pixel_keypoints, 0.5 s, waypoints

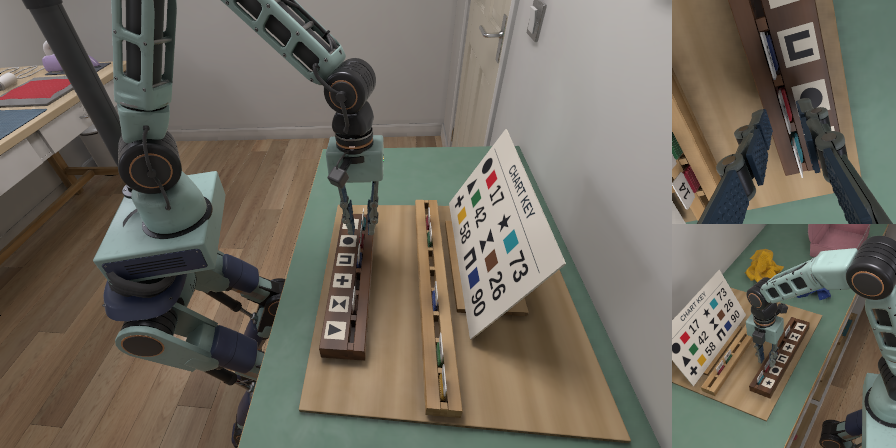R 50 -1 754, 10 75 65, -99 -1 16, 28. Camera 592, -9 -75 -66

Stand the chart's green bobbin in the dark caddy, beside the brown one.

R559403469572482472547482472
